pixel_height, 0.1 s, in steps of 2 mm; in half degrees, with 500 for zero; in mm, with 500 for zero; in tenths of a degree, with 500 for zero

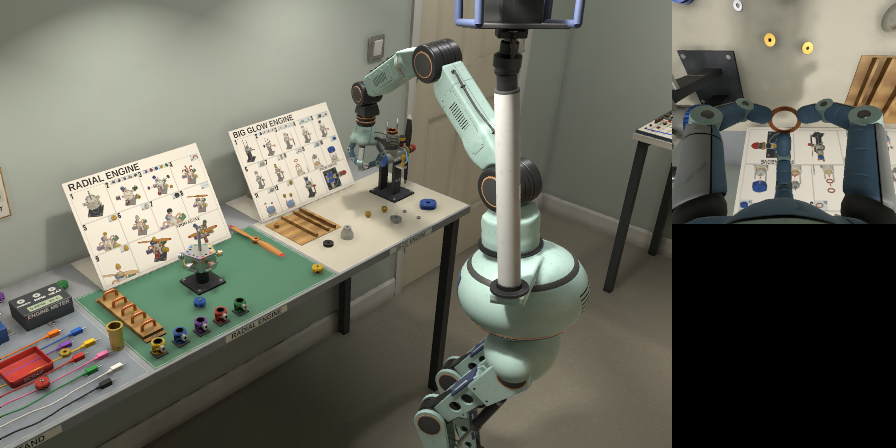R 105 930 2085, 0 100 1, -96 0 -27, 32, tips 0 -23 132, 21 12 132, -21 12 132. Base. Camera 1871, 1 48 88, 100 -2 0

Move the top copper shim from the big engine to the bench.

R362181444500500500485t500503499i496498498m504498498 B500500500
